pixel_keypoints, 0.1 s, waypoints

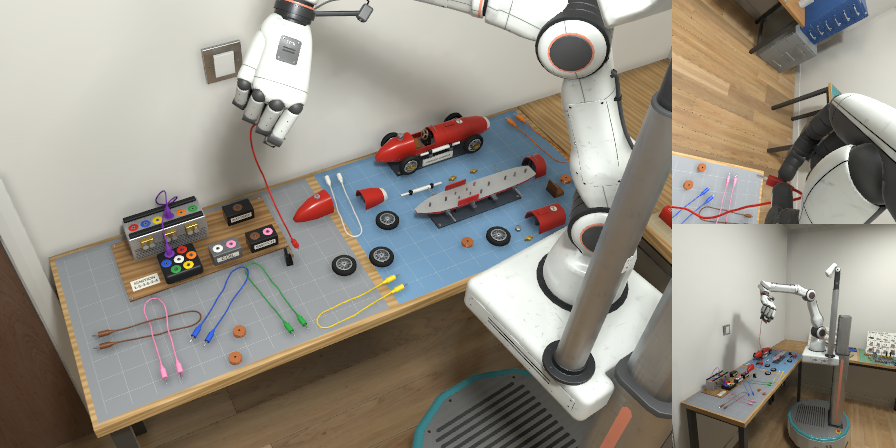R -114 -153 1212, -36 58 73, -3 78 -63, 0, tips 25 52 155, 26 78 157, 9 64 89, -14 61 79, -31 60 72. Base. Camera 1269, -1 -69 -73

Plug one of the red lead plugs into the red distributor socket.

R454286501432357501431369501t500505498i500495498m500500500r499500501l500500500 B500500500
